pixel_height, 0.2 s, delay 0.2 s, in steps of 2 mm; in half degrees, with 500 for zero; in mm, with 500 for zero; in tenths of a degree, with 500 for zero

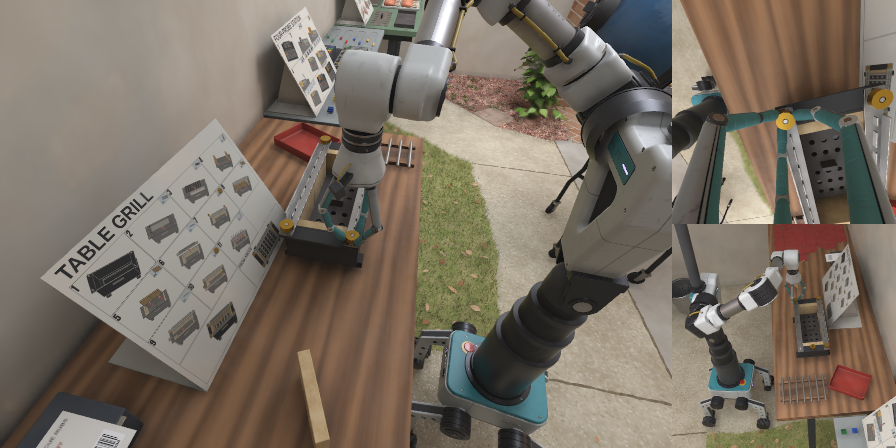R 46 469 445, 0 100 0, -56 0 83, 19, tips 0 -14 198, 14 11 199, -16 5 199. Base. Camera 1462, 2 70 71, 100 -3 0

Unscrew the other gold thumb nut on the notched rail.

R351234497499375500504t500526490i470475484m536487484 B500500500
